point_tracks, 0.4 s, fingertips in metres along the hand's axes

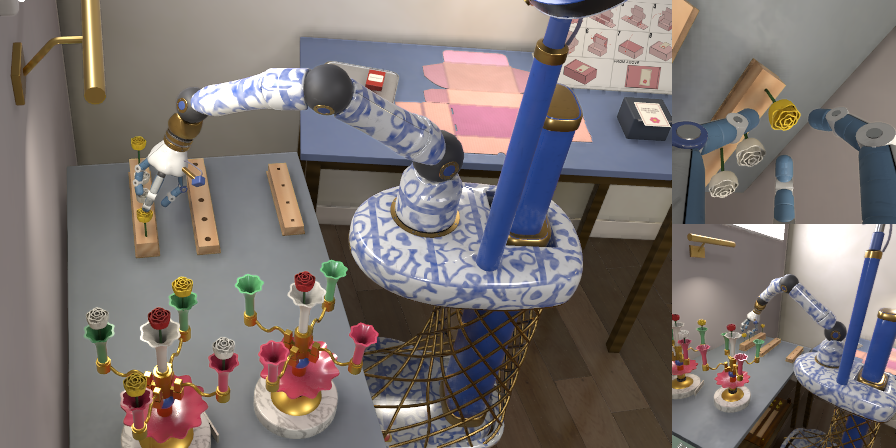R -411 -56 1975, -45 77 45, -80 -12 -59, 51, tips 0 -34 147, 29 17 147, -29 17 147. Base. Camera 1489, 10 -73 -68
0: (170.0, 154.4, 1.921)
1: (165.0, 200.2, 1.996)
2: (135.3, 195.7, 1.954)
3 thumb: (0.000, -0.034, 0.147)
4 index: (0.029, 0.017, 0.147)
5 middle: (-0.029, 0.017, 0.147)
base: (0.000, 0.000, 0.000)

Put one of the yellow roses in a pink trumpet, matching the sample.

0: (169.0, 156.9, 1.924)
1: (163.9, 202.5, 1.999)
2: (134.4, 198.0, 1.957)
